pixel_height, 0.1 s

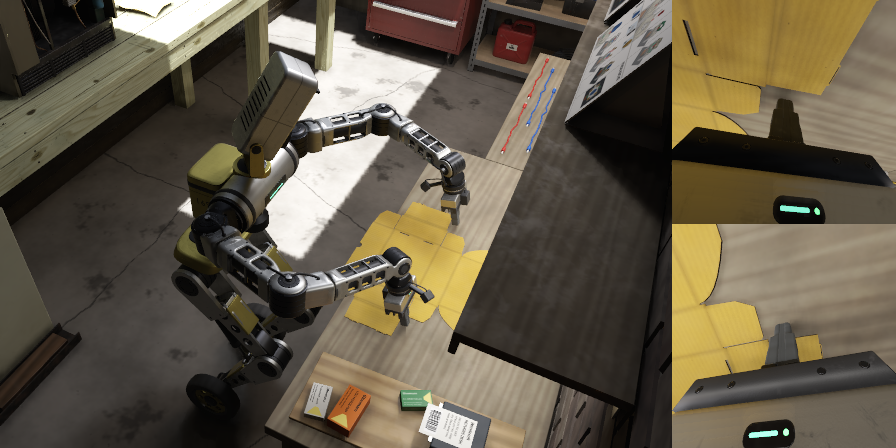R 251 1321 1006, 22 97 -10, -44 0 -90, 0. L 441 1320 1397, 22 97 -10, 43 0 90, 0. Base. Camera 1347, 4 70 72, 100 -5 0

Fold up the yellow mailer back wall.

R403322016500500500500 L454222017500500500501 B500500500
